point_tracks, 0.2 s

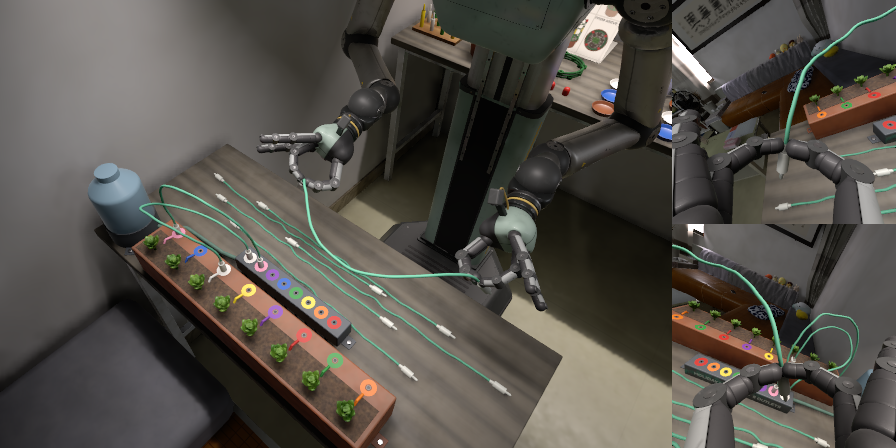R -69 -81 875, -57 73 -38, -77 -63 -6, 0, tips 0 -11 129, 23 104 128, 0 5 131, -23 103 128. L 230 97 727, -55 76 -33, -63 -13 76, 1, tips 0 11 129, 23 -94 136, 0 -7 132, -23 -94 136. Base. Camera 855, 0 -64 -76
0: (334.9, 140.5, 0.921)
1: (303.5, 184.4, 0.876)
2: (295.5, 177.8, 0.875)
3: (0.000, -0.011, 0.129)
4: (0.023, 0.104, 0.128)
5: (0.000, 0.005, 0.131)
6: (-0.023, 0.103, 0.128)
10: (509.5, 226.0, 0.767)
11: (472.4, 281.6, 0.735)
12: (483.7, 284.6, 0.719)
13: (0.000, 0.011, 0.129)
14: (0.023, -0.094, 0.136)
15: (0.000, -0.007, 0.132)
16: (-0.023, -0.094, 0.136)
base: (0.000, 0.000, 0.000)

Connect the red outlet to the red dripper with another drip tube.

0: (329.8, 156.3, 0.906)
1: (297.5, 199.3, 0.852)
2: (289.2, 193.0, 0.853)
3: (0.000, -0.002, 0.123)
4: (0.023, 0.104, 0.129)
5: (0.000, -0.011, 0.120)
10: (500.7, 235.6, 0.764)
11: (459.9, 288.3, 0.729)
12: (471.0, 292.7, 0.716)
13: (0.000, 0.008, 0.127)
14: (0.023, -0.094, 0.137)
15: (0.000, 0.000, 0.128)
16: (-0.023, -0.097, 0.133)
